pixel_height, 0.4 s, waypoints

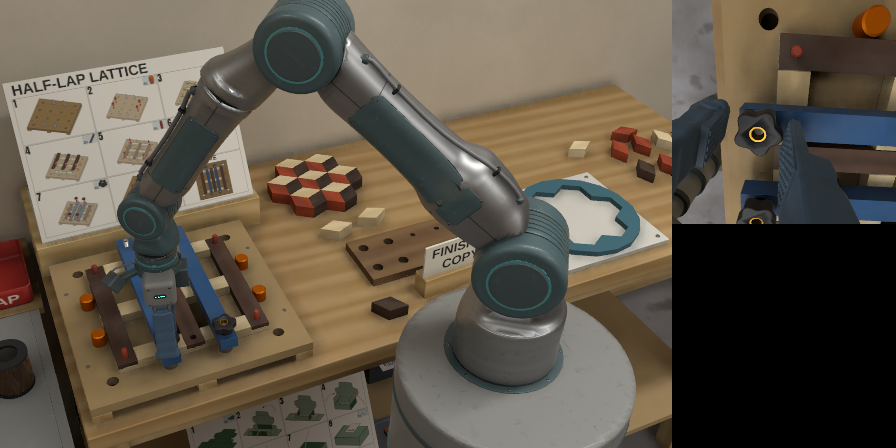R -254 982 998, 0 100 0, -20 0 98, 48. Base. Camera 1077, 1 60 80, 100 -2 0

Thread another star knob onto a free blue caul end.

R168315119500500500500 B500501500
